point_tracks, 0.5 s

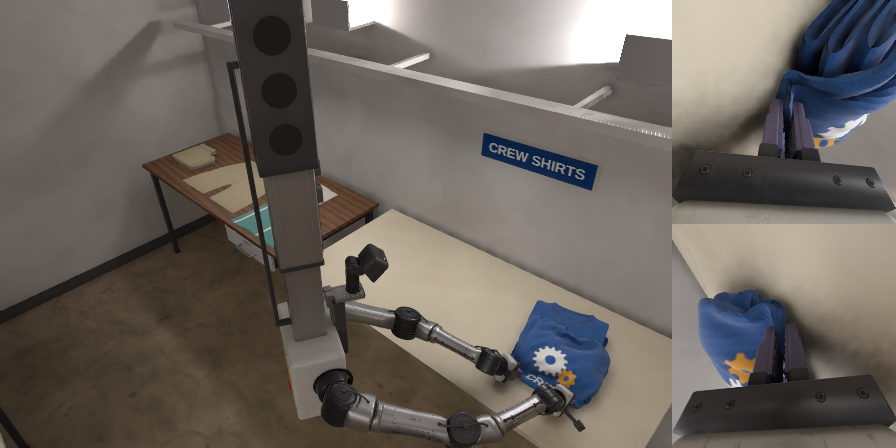R 804 615 1705, 70 28 66, -50 85 16, 7. L 668 547 1821, 77 35 54, 55 -79 -28, 7. Base. Camera 1529, -7 -83 -55
0: (552.8, 398.7, 1.626)
1: (568.9, 397.1, 1.703)
2: (564.5, 403.3, 1.708)
10: (496.3, 364.1, 1.757)
11: (517.8, 367.9, 1.817)
12: (513.0, 373.1, 1.825)
base: (0.000, 0.000, 0.000)

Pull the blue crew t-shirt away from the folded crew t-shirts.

0: (552.7, 395.4, 1.601)
1: (570.1, 392.2, 1.677)
2: (565.6, 398.7, 1.683)
10: (494.6, 359.6, 1.736)
11: (517.2, 362.7, 1.795)
12: (513.1, 367.4, 1.802)
